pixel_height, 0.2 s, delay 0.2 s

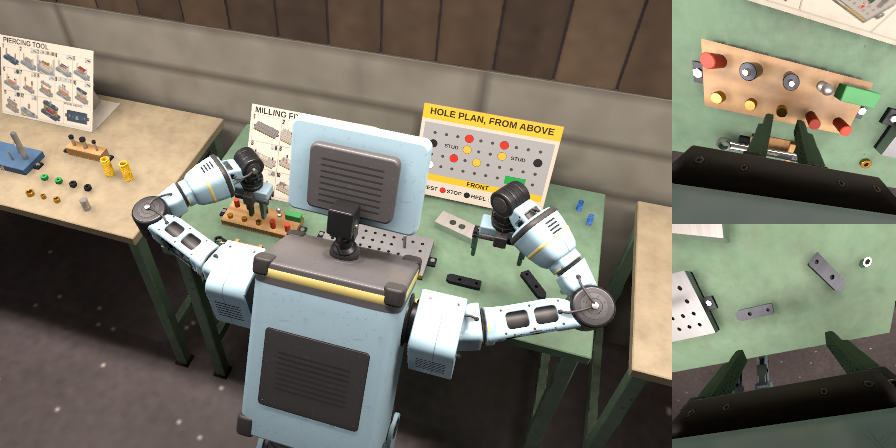R 380 1284 1075, -1 100 -1, 95 0 -31, 110. L -294 1394 1360, 0 100 0, 94 0 -33, 31. Base. Camera 1468, -3 73 68, 100 4 0

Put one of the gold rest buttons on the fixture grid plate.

R496255184 L256213064500501500500 B500500500
